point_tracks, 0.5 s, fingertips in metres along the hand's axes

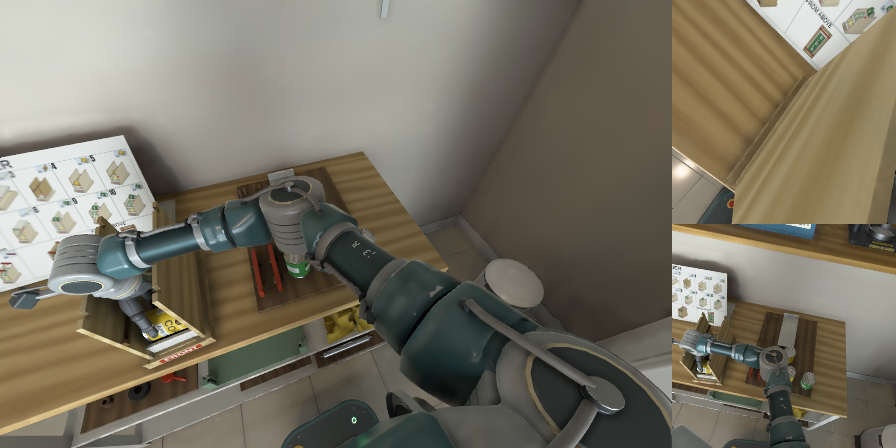R -383 206 544, 20 89 41, -37 -32 87, 57, tips 16 12 124, 21 84 125, 4 84 125, -13 83 121, -28 80 109. Base. Head -25 50. Camera 1447, 0 -64 -77
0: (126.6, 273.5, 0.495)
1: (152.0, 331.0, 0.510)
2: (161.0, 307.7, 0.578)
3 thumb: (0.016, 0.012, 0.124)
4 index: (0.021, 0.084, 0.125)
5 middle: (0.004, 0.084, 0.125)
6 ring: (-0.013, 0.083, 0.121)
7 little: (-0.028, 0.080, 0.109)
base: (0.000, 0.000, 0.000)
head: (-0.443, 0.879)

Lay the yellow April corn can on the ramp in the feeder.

0: (128.4, 274.5, 0.498)
1: (154.4, 329.4, 0.519)
2: (161.6, 310.1, 0.575)
3 thumb: (0.016, 0.016, 0.124)
4 index: (0.021, 0.081, 0.125)
5 middle: (0.004, 0.083, 0.125)
7 little: (-0.028, 0.081, 0.109)
